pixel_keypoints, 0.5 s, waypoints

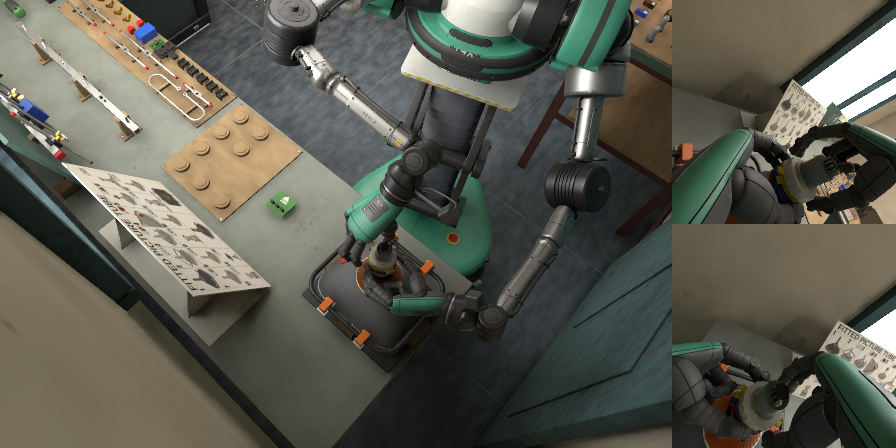R 67 48 980, 3 49 87, -85 48 -24, 54, tips 15 12 125, 24 81 126, 6 82 126, -10 40 66, -21 39 59. L 91 75 986, -45 -76 47, 87 -50 3, 45, tips 15 -17 125, 24 -77 125, 6 -77 125, -10 -43 55, -23 -42 50. Base. Camera 1152, 0 -44 -90

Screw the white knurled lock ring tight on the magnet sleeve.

R529489499543522499511551499t500500500i500500500m500500500r500500500l500500500 L580635500558547499536566500t502482497i499508499m499511497r500501500l501501500
